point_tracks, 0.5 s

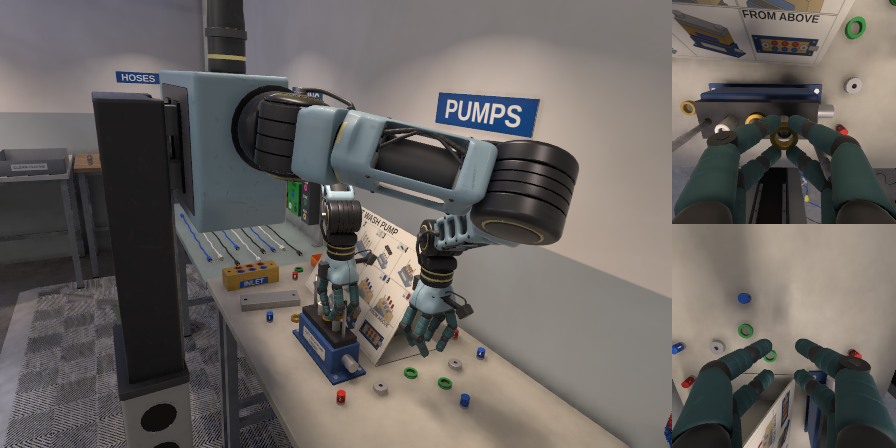R 178 233 811, -6 94 32, -87 11 -48, 22, tips 19 -19 131, 19 19 131, -19 19 131, -19 -19 131. L 3 192 911, -5 94 33, 49 31 -82, 6, tips 19 12 130, 19 -11 131, -19 -10 131, -19 10 131. Base. Camera 1410, 5 -94 -32
0: (433.5, 286.7, 0.773)
1: (433.4, 338.6, 0.821)
2: (417.0, 343.9, 0.801)
3: (0.019, -0.019, 0.131)
4: (0.019, 0.019, 0.131)
5: (-0.019, 0.019, 0.131)
6: (-0.019, -0.019, 0.131)
10: (339.2, 260.1, 0.872)
11: (339.1, 312.6, 0.901)
12: (333.3, 306.9, 0.922)
13: (0.019, 0.012, 0.130)
14: (0.019, -0.011, 0.131)
15: (-0.019, -0.010, 0.131)
16: (-0.019, 0.010, 0.131)
base: (0.000, 0.000, 0.000)

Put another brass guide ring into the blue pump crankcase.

0: (433.4, 286.6, 0.773)
1: (433.4, 338.5, 0.822)
2: (416.9, 343.9, 0.801)
5: (-0.019, 0.018, 0.131)
10: (338.5, 264.6, 0.875)
11: (338.1, 316.5, 0.904)
12: (332.9, 311.2, 0.924)
13: (0.019, 0.011, 0.130)
14: (0.019, -0.010, 0.130)
15: (-0.019, -0.009, 0.130)
16: (-0.019, 0.009, 0.130)
